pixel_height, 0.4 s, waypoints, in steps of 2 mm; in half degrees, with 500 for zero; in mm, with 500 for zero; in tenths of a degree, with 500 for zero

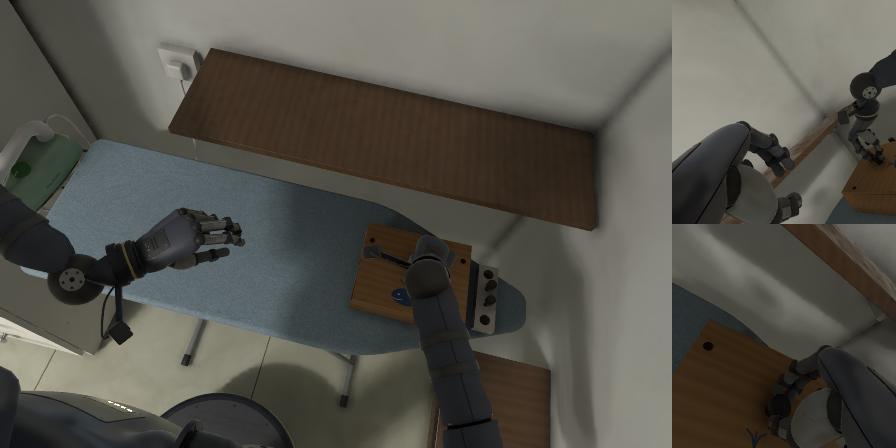R 224 860 362, 1 100 3, 44 -3 90, 18, tips 14 30 124, 23 63 125, 5 63 125, -10 43 56, -22 42 51. L -132 685 318, 66 67 34, -59 74 -31, 24, tips 15 -27 124, 23 -67 125, 7 -66 125, -10 -40 66, -21 -39 60. Base. Camera 1833, 6 88 47, 100 -7 0

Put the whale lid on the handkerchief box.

R415266486500500500503t500498500i500503500m500502500r500500500l500500500 L228244574500500500499t500500500i500500500m500500500r500500500l500500500 B500500500
